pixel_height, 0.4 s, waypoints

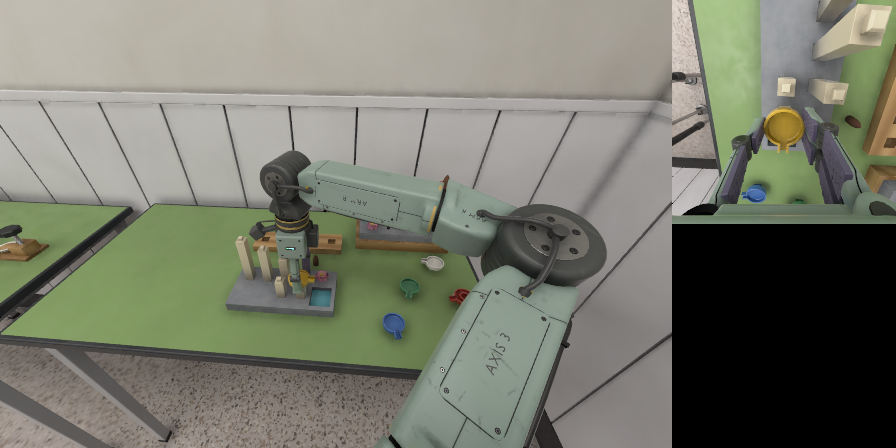R -82 443 403, 0 100 -1, 3 1 100, 46. Base. Camera 530, 0 59 81, 100 0 0

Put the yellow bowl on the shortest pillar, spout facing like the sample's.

R299278079500500500494
